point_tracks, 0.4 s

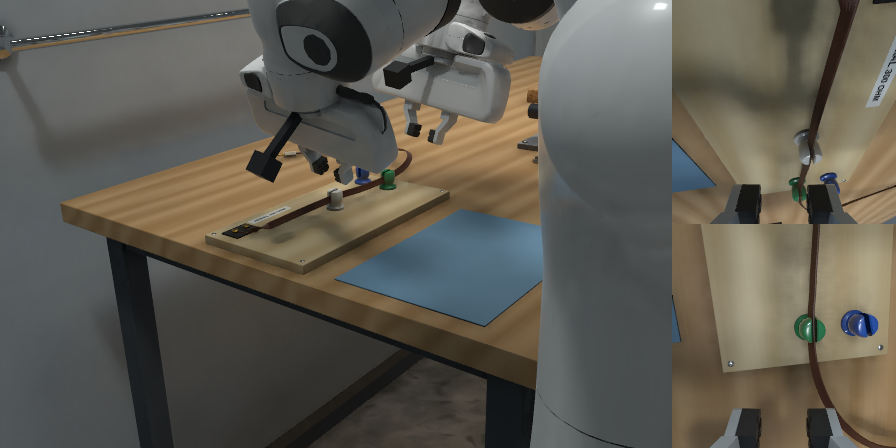R 122 -127 1028, -23 94 23, -72 -33 61, 26. L -6 -68 908, 19 75 64, -74 -33 59, 26. Camera 341, -4 -93 -36
0: (447.7, 42.4, 1.000)
1: (437.5, 134.3, 1.014)
2: (410.9, 125.7, 1.042)
10: (309.3, 81.1, 0.831)
11: (316.1, 161.8, 0.921)
12: (344.0, 172.5, 0.894)

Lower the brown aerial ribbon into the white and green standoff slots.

0: (490.1, 16.9, 0.967)
1: (467.1, 110.6, 0.989)
2: (439.7, 98.0, 1.014)
10: (334.4, 60.6, 0.780)
11: (335.1, 137.3, 0.881)
12: (363.7, 153.2, 0.856)
